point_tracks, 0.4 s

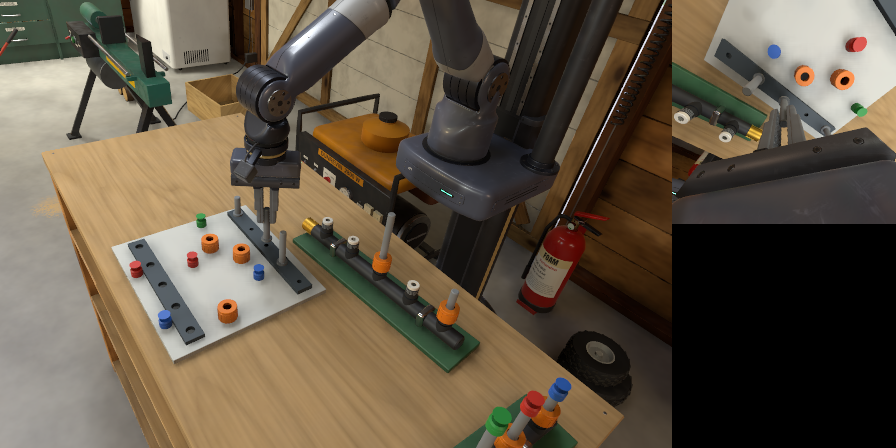R -123 -16 815, -9 79 61, -100 -4 -9, 11. Base. Camera 577, 10 -79 -60
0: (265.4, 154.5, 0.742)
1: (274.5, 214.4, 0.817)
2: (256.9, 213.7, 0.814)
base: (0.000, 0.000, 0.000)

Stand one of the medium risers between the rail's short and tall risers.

0: (284.4, 117.6, 0.687)
1: (291.4, 185.4, 0.761)
2: (274.5, 184.5, 0.759)
